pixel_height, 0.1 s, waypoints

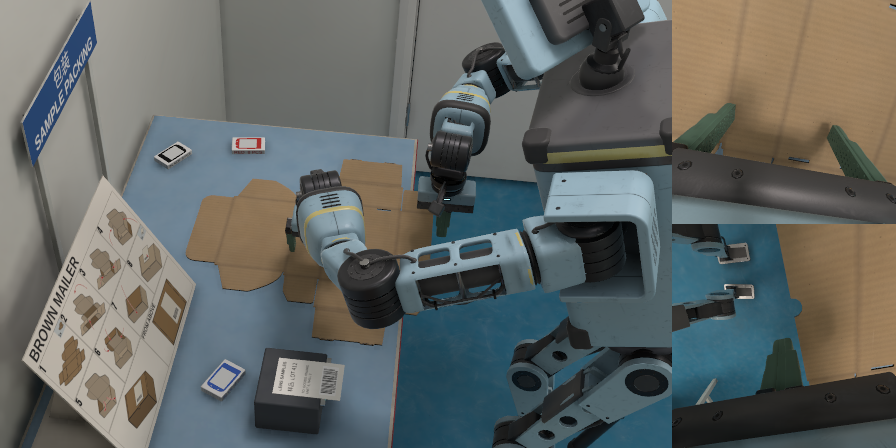R 259 1407 1470, 1 100 1, -99 1 11, 0. L 16 1400 1405, 3 96 28, 99 1 -12, 110. Base. Camera 1435, 2 69 72, 100 -3 0

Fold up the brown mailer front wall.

R439237005500500500500 L322254014500500500500 B500500500
